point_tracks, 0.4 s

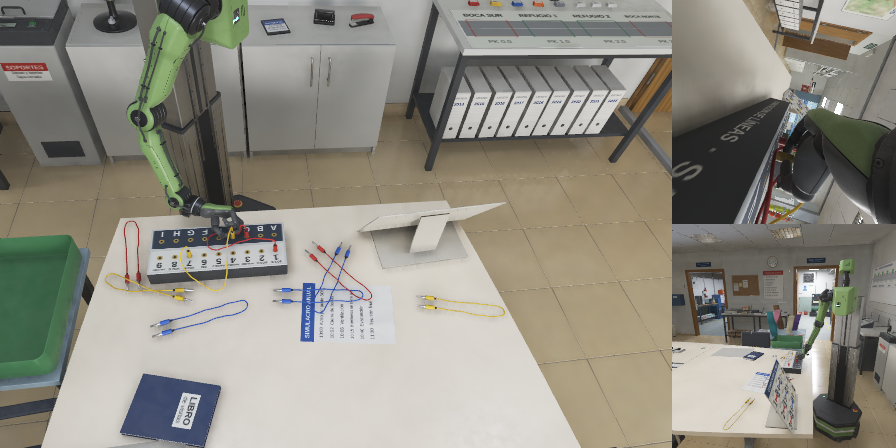R -339 42 1591, 48 86 -16, 85 -41 33, 1, tips 14 35 105, 18 58 107, 7 44 67, -10 41 60. Base. Camera 1358, 8 -63 -77
0: (217.4, 204.6, 1.610)
1: (230.3, 236.8, 1.587)
2: (236.1, 234.2, 1.594)
3: (0.014, 0.035, 0.105)
4: (0.018, 0.058, 0.107)
5: (0.007, 0.044, 0.067)
6: (-0.010, 0.041, 0.060)
base: (0.000, 0.000, 0.000)

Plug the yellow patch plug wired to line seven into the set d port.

0: (217.4, 204.5, 1.611)
1: (228.1, 237.7, 1.586)
2: (237.9, 233.2, 1.598)
3: (0.018, 0.026, 0.107)
4: (0.017, 0.069, 0.108)
5: (0.006, 0.043, 0.074)
6: (-0.010, 0.041, 0.065)
